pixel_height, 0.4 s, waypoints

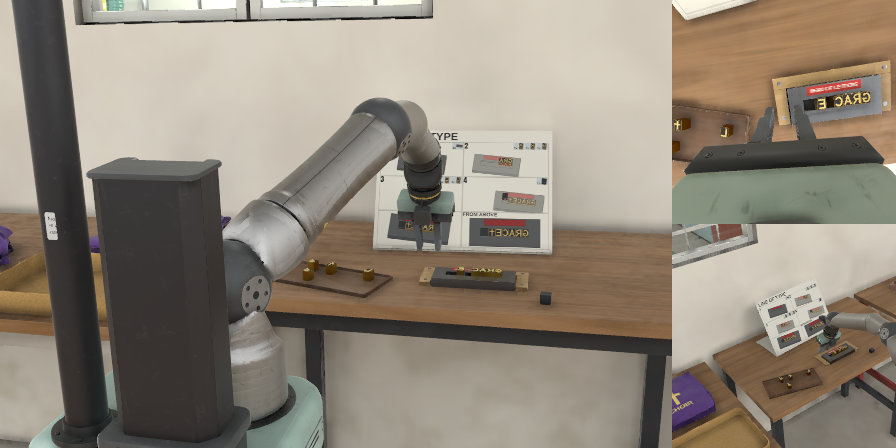R 183 523 1677, 10 94 32, 95 0 -31, 28. Base. Camera 608, -1 27 96, 100 3 0

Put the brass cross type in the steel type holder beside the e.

R358239085500518500500 B500500500
